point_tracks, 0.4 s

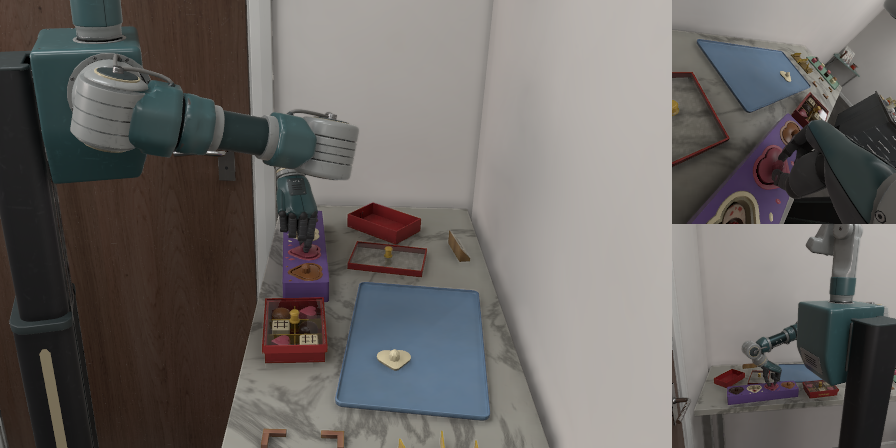R -64 40 1470, -2 91 41, 26 40 -88, 5, tips 15 32 124, 16 59 125, 7 44 66, -10 41 59, -21 41 53. Base. Camera 716, 1 -91 -42
0: (303.8, 187.9, 1.421)
1: (302.4, 240.2, 1.481)
2: (305.1, 245.4, 1.459)
3: (0.015, 0.032, 0.124)
4: (0.016, 0.059, 0.125)
5: (0.007, 0.044, 0.066)
6: (-0.010, 0.041, 0.059)
7: (-0.021, 0.041, 0.053)
base: (0.000, 0.000, 0.000)

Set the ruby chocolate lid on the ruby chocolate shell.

0: (303.7, 188.9, 1.422)
1: (302.3, 240.9, 1.483)
2: (305.2, 246.5, 1.459)
3: (0.015, 0.031, 0.124)
4: (0.016, 0.061, 0.125)
7: (-0.021, 0.040, 0.054)
